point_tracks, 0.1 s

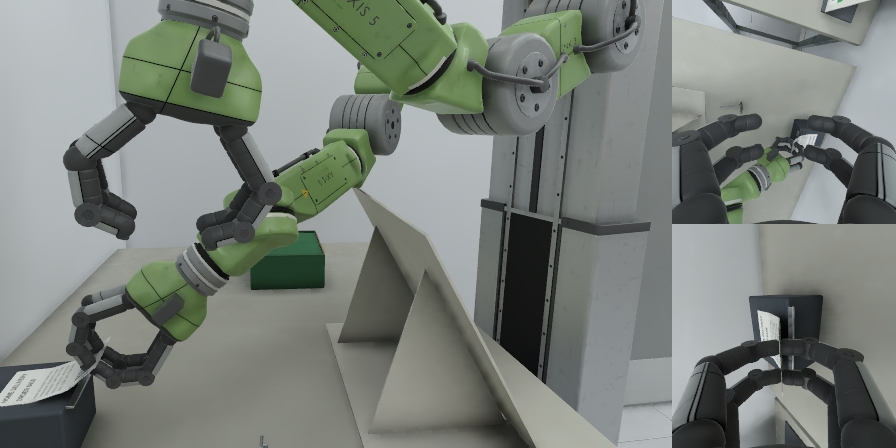R -276 159 553, -75 65 -4, 62 73 29, 0, tips 18 -9 129, 18 3 129, -18 3 129, -18 -9 131. L -125 11 362, -23 95 19, -91 -15 -39, 44, tips 18 30 130, 18 -30 130, -18 -29 130, -18 30 131. Base. Camera 364, 1 -98 -20
0: (172.1, 294.1, 0.559)
1: (83.3, 358.8, 0.551)
2: (96.8, 370.3, 0.556)
3: (0.018, -0.009, 0.129)
4: (0.018, 0.003, 0.129)
5: (-0.018, 0.003, 0.129)
6: (-0.018, -0.009, 0.131)
10: (194.1, 73.0, 0.339)
11: (118.1, 232.0, 0.349)
12: (209.0, 243.6, 0.374)
13: (0.018, 0.030, 0.130)
14: (0.018, -0.030, 0.130)
15: (-0.018, -0.029, 0.130)
16: (-0.018, 0.030, 0.131)
base: (0.000, 0.000, 0.000)

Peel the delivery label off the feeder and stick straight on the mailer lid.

0: (174.4, 259.0, 0.552)
1: (84.9, 324.3, 0.544)
2: (98.8, 336.4, 0.550)
3: (0.018, 0.003, 0.121)
4: (0.018, -0.013, 0.117)
5: (-0.018, -0.013, 0.118)
6: (-0.018, 0.014, 0.114)
10: (197.0, 71.3, 0.340)
11: (120.6, 229.9, 0.350)
12: (211.5, 241.8, 0.375)
13: (0.018, 0.029, 0.131)
15: (-0.018, -0.030, 0.130)
